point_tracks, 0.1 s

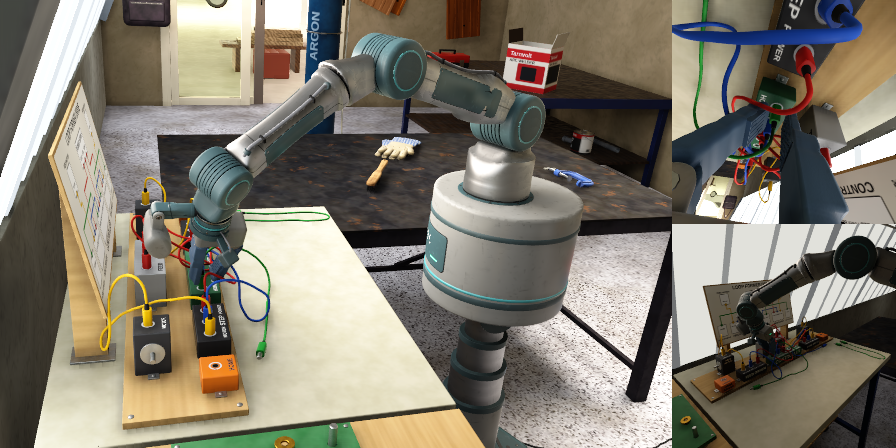R -250 91 1222, -28 66 70, -92 2 -39, 20. Base. Camera 655, 7 -92 -38
0: (208.0, 230.2, 1.139)
1: (208.9, 272.5, 1.230)
2: (187.1, 273.5, 1.214)
base: (0.000, 0.000, 0.000)

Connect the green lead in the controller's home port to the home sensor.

0: (212.8, 214.0, 1.120)
1: (214.1, 258.6, 1.211)
2: (192.3, 261.0, 1.193)
